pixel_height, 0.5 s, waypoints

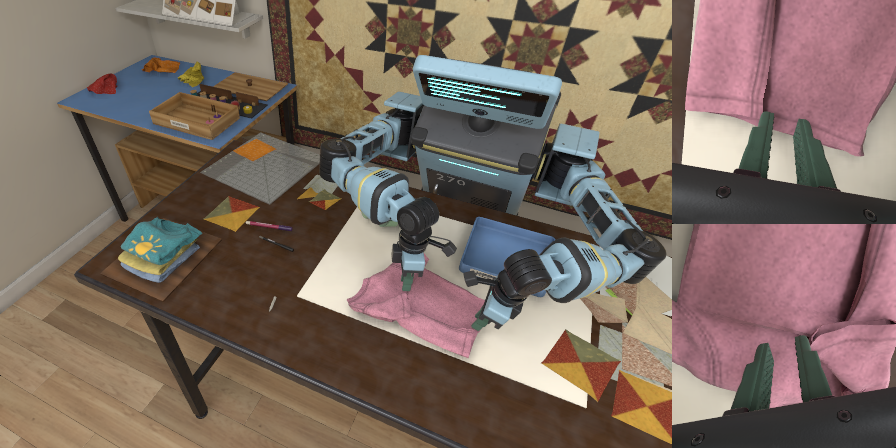R 166 853 712, -4 100 -7, -3 -7 -100, 22. L 325 862 601, -22 97 13, 47 -1 88, 20. Base. Camera 900, -1 68 74, 100 1 0

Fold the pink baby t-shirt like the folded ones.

R410261083504505498504 L488300062498508496507
